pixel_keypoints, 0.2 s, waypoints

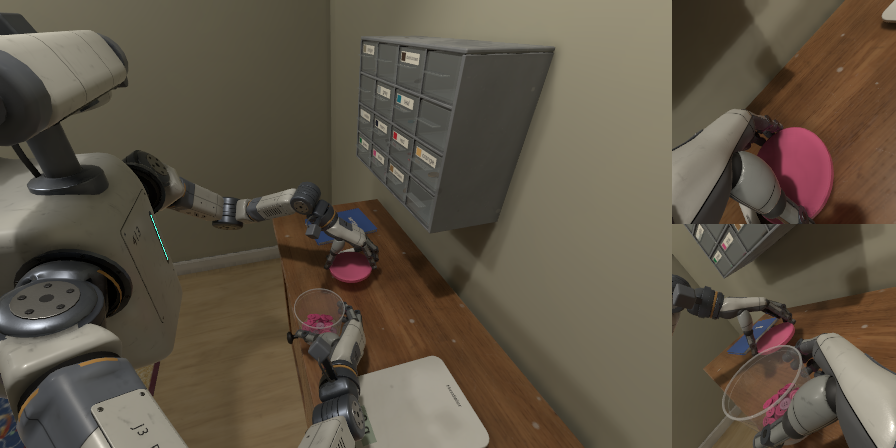R -26 199 644, -56 -13 82, 79 -40 47, 87, tips 16 -7 125, 21 97 125, 4 94 125, -13 90 121, -27 91 109. L 39 108 816, 2 84 54, -100 4 -1, 96, tips 15 16 122, 21 -107 124, 4 -108 125, -13 -103 122, -28 -100 105. Camera 592, 0 -84 -55

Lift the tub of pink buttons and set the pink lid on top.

R517654528467633539503603520t500536502i500479501m500488500r500496500l500501500 L511481465491543466533539470t499487504i500508502m500503500r501501500l500498499
